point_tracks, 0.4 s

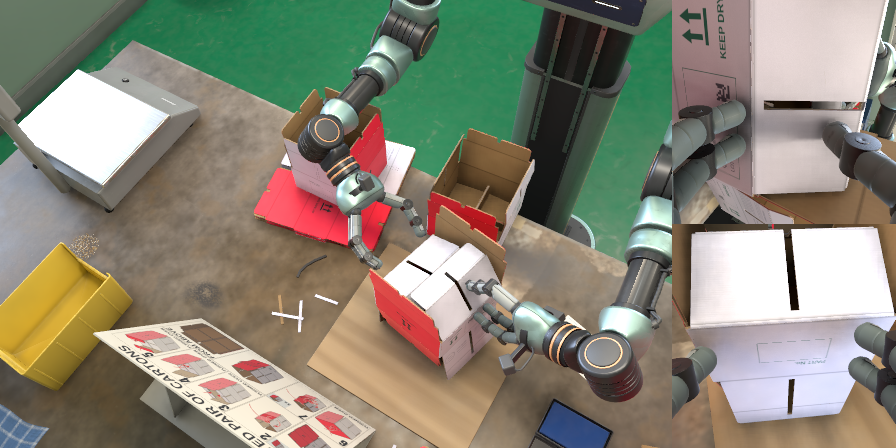R 107 38 1096, 58 82 -6, -79 54 -28, 84, tips 0 -51 146, 12 51 147, -12 49 146. L 234 125 997, -54 -27 80, -42 -74 -53, 48, tips 0 33 145, 12 -32 147, -12 -32 146. Base. Camera 1151, -12 -51 -85
0: (356.1, 189.5, 1.104)
1: (417.3, 228.4, 1.111)
2: (372.3, 260.5, 1.081)
3: (0.000, -0.051, 0.146)
4: (0.012, 0.051, 0.147)
5: (-0.012, 0.049, 0.146)
10: (539.3, 330.6, 0.902)
11: (473.5, 286.0, 0.979)
12: (485.7, 314.0, 1.015)
13: (0.000, 0.033, 0.145)
14: (0.012, -0.032, 0.147)
15: (-0.012, -0.032, 0.146)
base: (0.000, 0.000, 0.000)

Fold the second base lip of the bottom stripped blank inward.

0: (354.3, 184.9, 1.087)
1: (410.7, 229.7, 1.089)
2: (373.1, 253.7, 1.059)
3: (0.000, -0.043, 0.146)
4: (0.012, 0.039, 0.147)
5: (-0.012, 0.037, 0.146)
10: (539.2, 330.7, 0.902)
11: (473.4, 286.0, 0.979)
12: (485.7, 314.2, 1.015)
15: (-0.012, -0.032, 0.147)
